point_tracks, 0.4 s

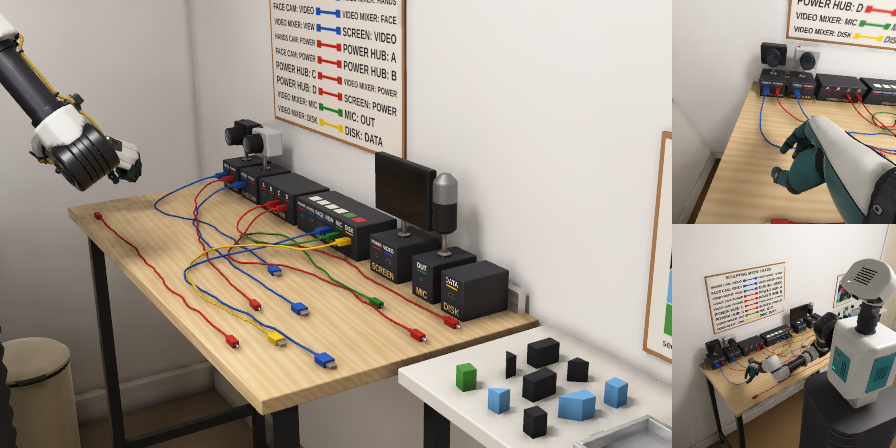R -488 -106 2036, -8 67 73, 98 -9 20, 12, tips 15 28 124, 15 66 126, 6 43 74, -10 40 66, -22 39 59. Base. Camera 600, -3 -95 -31
0: (118.6, 138.3, 1.948)
1: (116.4, 177.5, 2.033)
2: (130.6, 176.4, 2.039)
3: (0.015, 0.028, 0.124)
4: (0.015, 0.066, 0.126)
5: (0.006, 0.043, 0.074)
6: (-0.010, 0.040, 0.066)
7: (-0.022, 0.039, 0.059)
base: (0.000, 0.000, 0.000)

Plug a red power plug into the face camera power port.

0: (116.6, 137.5, 1.939)
1: (114.6, 176.7, 2.025)
2: (128.9, 175.5, 2.031)
4: (0.015, 0.066, 0.125)
5: (0.006, 0.044, 0.074)
7: (-0.021, 0.038, 0.059)
base: (0.000, 0.000, -0.001)
